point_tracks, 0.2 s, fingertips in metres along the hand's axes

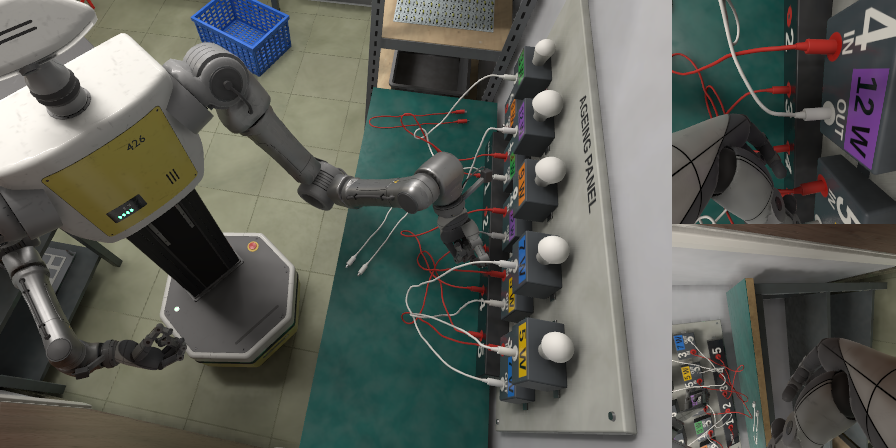R -383 267 995, 77 -64 -5, 60 68 43, 10, tips 17 32 122, 18 70 123, 7 47 80, -11 43 71. L 321 92 907, 46 87 -18, -3 -18 -98, 11, tips 17 -32 122, 18 -69 123, 7 -48 71, -11 -45 65. Base. Camera 1868, -2 -45 -90
0: (138.9, 364.8, 1.001)
1: (171.1, 330.3, 0.988)
2: (180.6, 337.4, 1.001)
3 thumb: (0.017, 0.032, 0.122)
4 index: (0.018, 0.070, 0.123)
5 middle: (0.007, 0.047, 0.080)
6 ring: (-0.011, 0.043, 0.071)
10: (453.2, 217.4, 0.928)
11: (483.4, 264.2, 0.892)
12: (478.9, 265.3, 0.922)
13 thumb: (0.017, -0.032, 0.122)
14 index: (0.018, -0.069, 0.123)
15 middle: (0.007, -0.048, 0.071)
16 ring: (-0.011, -0.045, 0.065)
base: (0.000, 0.000, 0.000)

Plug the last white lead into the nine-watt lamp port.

0: (139.0, 364.7, 1.001)
1: (171.1, 330.3, 0.988)
2: (180.7, 337.4, 1.001)
6 ring: (-0.011, 0.044, 0.071)
10: (433.9, 210.5, 0.929)
11: (461.6, 257.7, 0.892)
12: (458.4, 259.0, 0.922)
14 index: (0.018, -0.070, 0.123)
15 middle: (0.006, -0.048, 0.077)
16 ring: (-0.011, -0.043, 0.070)
